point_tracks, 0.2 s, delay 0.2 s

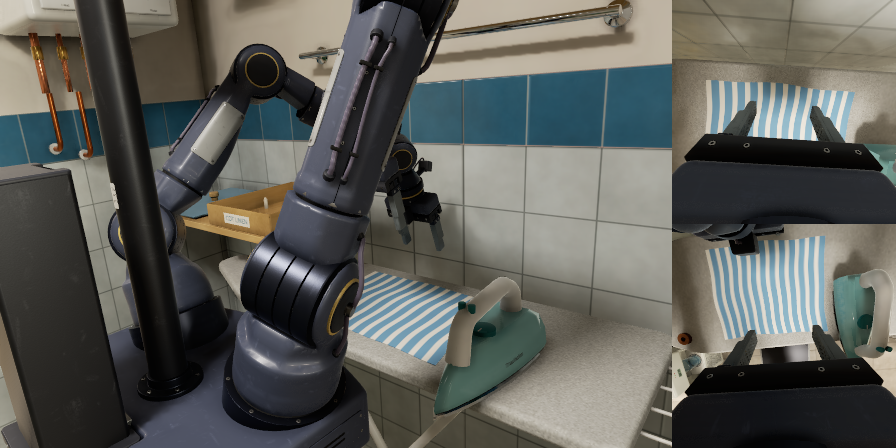R 82 -9 901, 28 84 46, 71 14 -69, 80. L 194 38 1091, 31 81 49, 71 13 -69, 78. Base. Camera 1354, -8 -96 -27
0: (362.9, 159.5, 0.846)
1: (359.1, 214.5, 0.935)
2: (401.1, 221.6, 0.866)
10: (408.7, 195.1, 1.033)
11: (440.4, 243.7, 1.058)
12: (403.9, 236.8, 1.125)
base: (0.000, 0.000, 0.000)

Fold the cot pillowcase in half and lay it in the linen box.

0: (353.0, 209.6, 0.891)
1: (354.0, 254.9, 0.984)
2: (391.4, 264.2, 0.919)
10: (411.8, 214.7, 1.064)
11: (444.3, 259.0, 1.094)
12: (408.6, 251.3, 1.161)
base: (0.000, 0.000, -0.001)
